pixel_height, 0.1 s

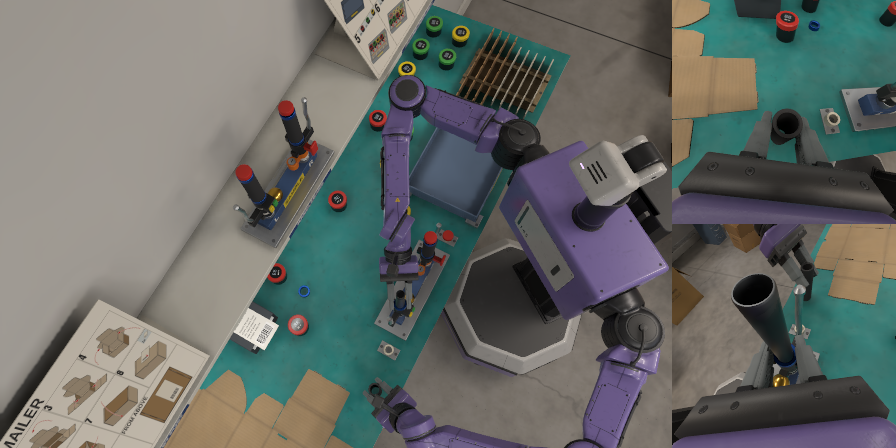R 24 1402 287, 1 64 -77, -100 0 -2, 32. L -49 1473 77, -50 71 49, 70 0 71, 34. Base. Camera 1556, -9 94 34, 99 10 0

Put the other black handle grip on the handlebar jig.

R399302154500500500513 L374382128500500500490 B500500500
